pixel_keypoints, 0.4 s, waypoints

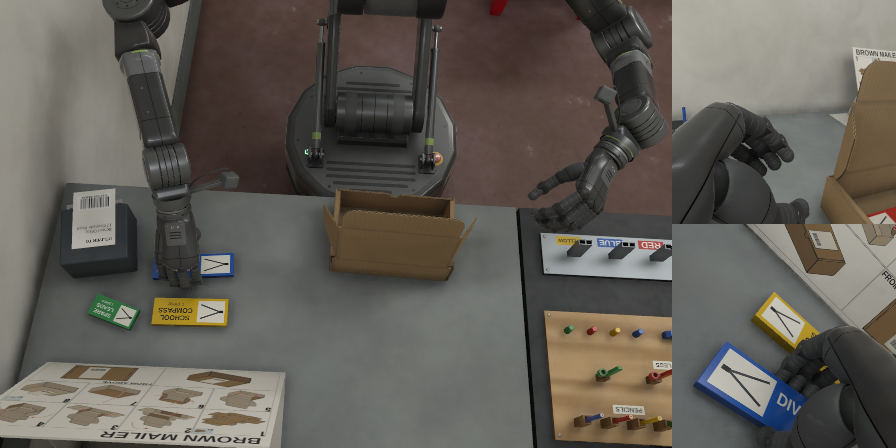R -264 78 1225, -3 41 91, 8 91 -41, 40, tips 16 18 124, 21 74 125, 4 74 125, -13 73 122, -27 71 109. L 348 -34 1125, -80 39 46, 7 -70 71, 35, tips 15 -22 125, 21 -72 125, 4 -72 125, -12 -72 122, -27 -75 109. Base. Camera 1920, 3 -41 -91

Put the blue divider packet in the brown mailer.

R343512472356534472356569477t500512498i500491499m500495499r500498500l500498500 L768426500697456498702485502t500500500i500500500m500501500r500501500l500500500 B500500500
